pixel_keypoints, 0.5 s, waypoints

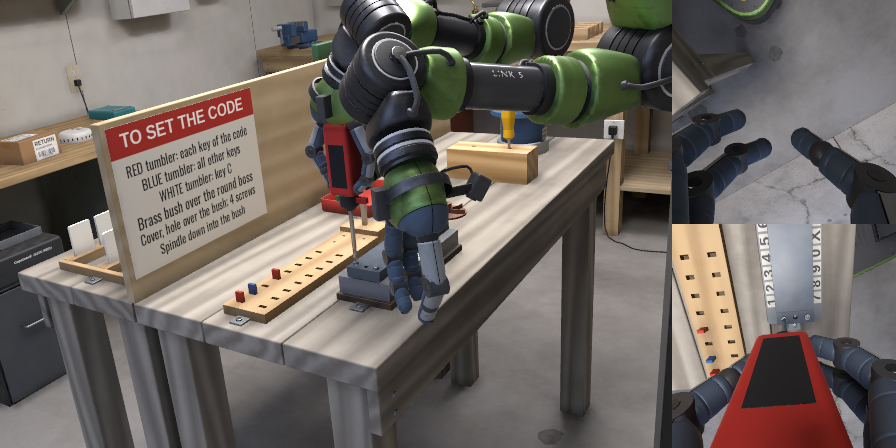R 16 -64 1038, 11 93 35, 83 11 -55, 35, tips 0 -26 144, 12 26 146, -12 26 146. L 88 83 739, 10 93 34, 28 30 -91, 24, tips 0 14 145, 12 -38 146, -12 -16 146. Base. Camera 490, -10 -93 -34

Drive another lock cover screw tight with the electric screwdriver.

R503320503500439499523443507t500543475i500466485m500464484 L576454500592632497574603503t500500499i500500500m500499500 B500500500
